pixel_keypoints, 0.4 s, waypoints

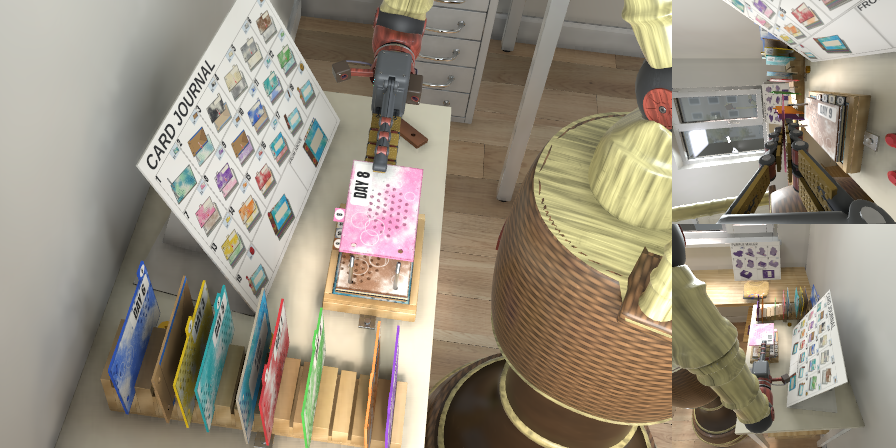R 64 -87 1305, -14 85 -51, -3 51 86, 2. Camera 1876, 5 -64 -77

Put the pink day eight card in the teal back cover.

R551322496542413498541423495
